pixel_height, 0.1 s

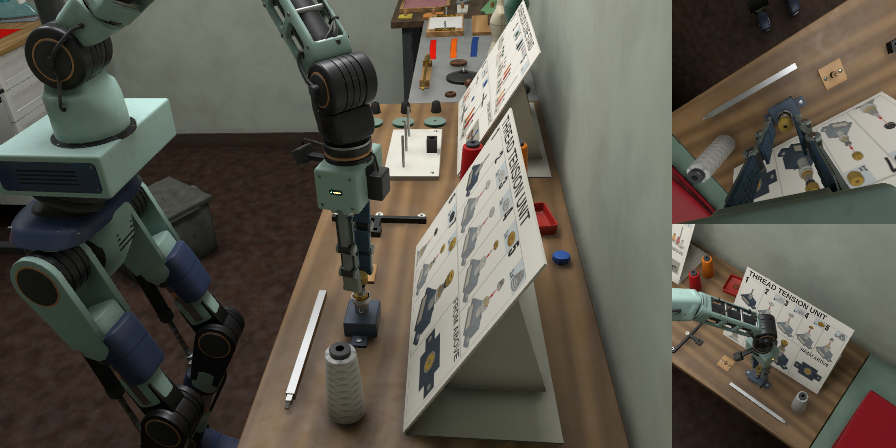R -14 547 774, 0 100 0, 40 0 92, 34. Base. Camera 654, -4 52 86, 100 8 0

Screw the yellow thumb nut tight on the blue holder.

R357269106499477501500 B500500500
